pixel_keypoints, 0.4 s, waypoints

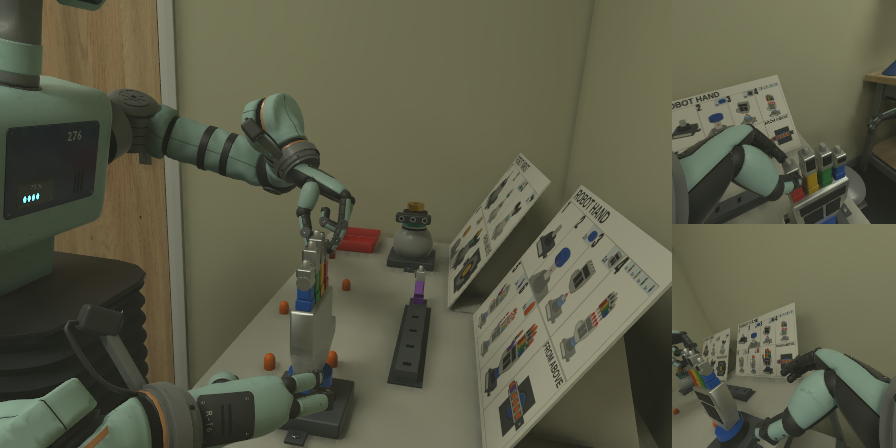R -56 142 461, 8 13 99, 100 -3 -8, 63, tips 12 1 104, 18 77 105, 3 77 105. L -18 26 653, -13 94 -30, -98 -8 18, 5, tips 14 -26 104, 13 -51 105, 6 -38 53. Base. Camera 411, 4 -96 -26

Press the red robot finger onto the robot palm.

R402783499390736500486736499t500500500m500500500 L497399498477526498493528500t501485495i503515494m500500500 B500500500
